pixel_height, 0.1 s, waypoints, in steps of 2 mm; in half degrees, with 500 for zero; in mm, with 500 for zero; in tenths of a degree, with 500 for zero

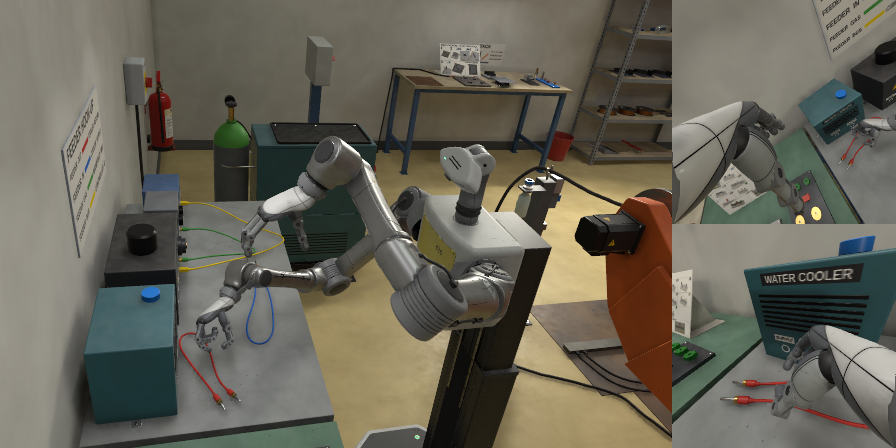R -235 1068 1148, 26 75 -61, -90 -5 -43, 14, tips 16 29 122, 18 72 124, 7 47 80, -11 44 71. L -71 613 993, 0 100 0, 97 0 23, 104, tips 9 10 133, 25 -112 135, 6 -113 135, -11 -113 131. Base. Camera 2019, 5 48 87, 100 -9 0

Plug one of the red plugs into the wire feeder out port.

R213364466498482499501t500499500i500500500m500500500r500500500 L276244703 B500500500
